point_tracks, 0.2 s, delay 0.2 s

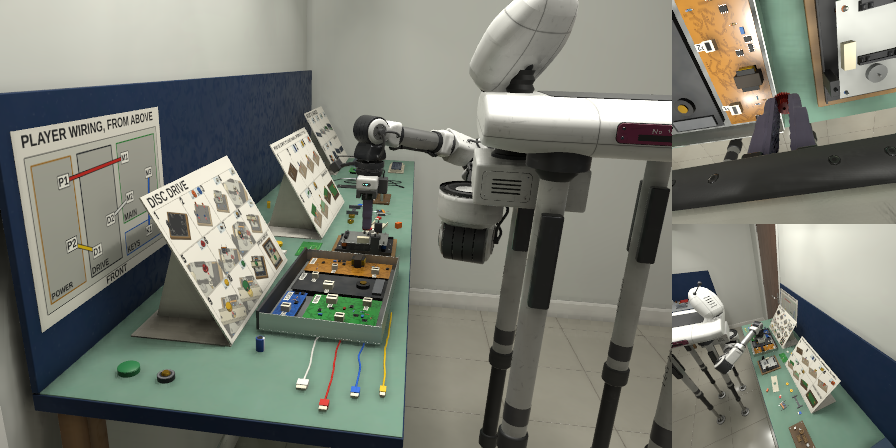R 76 -3 1280, -2 96 29, 16 -28 95, 11. Base. Camera 1312, 2 -95 -30
0: (368.1, 173.1, 1.245)
1: (365.5, 223.5, 1.265)
2: (366.7, 219.9, 1.295)
base: (0.000, 0.000, 0.000)

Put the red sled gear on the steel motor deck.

0: (366.7, 165.9, 1.347)
1: (364.3, 212.0, 1.373)
2: (365.1, 210.0, 1.392)
base: (0.000, 0.000, -0.001)
